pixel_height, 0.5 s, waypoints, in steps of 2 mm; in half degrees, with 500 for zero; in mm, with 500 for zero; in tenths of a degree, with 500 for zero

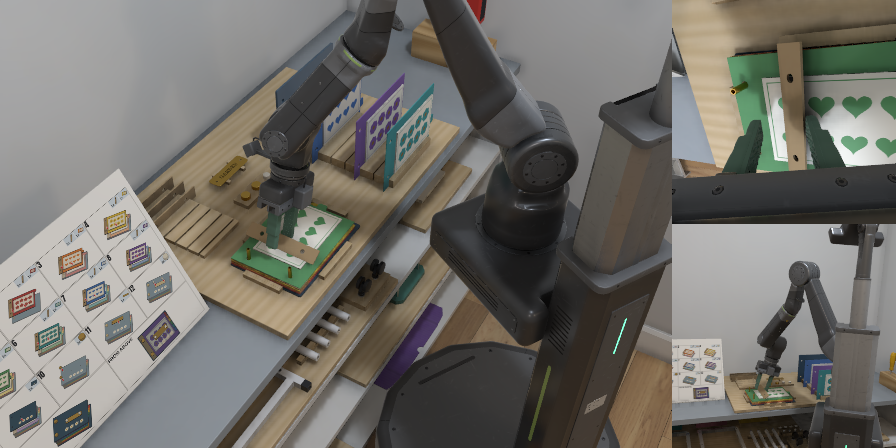R -107 1093 1102, -15 96 -25, 50 29 82, 42. Base. Camera 1961, 0 69 72, 100 1 0

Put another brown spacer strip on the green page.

R281238428518500489504 B500500500
